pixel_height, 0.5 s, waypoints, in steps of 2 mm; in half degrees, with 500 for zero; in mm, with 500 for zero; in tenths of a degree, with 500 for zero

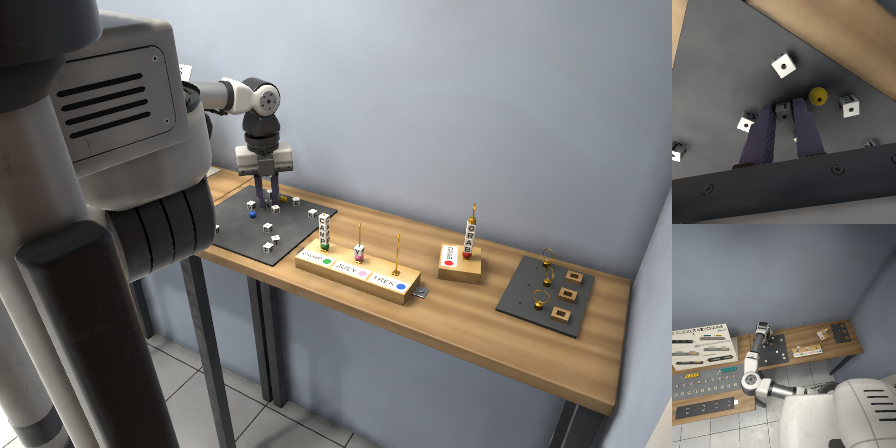R -150 503 926, 0 100 -1, 98 0 22, 19. Base. Camera 1323, 0 52 85, 100 1 0

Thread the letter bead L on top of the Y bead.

R267190421500502500481
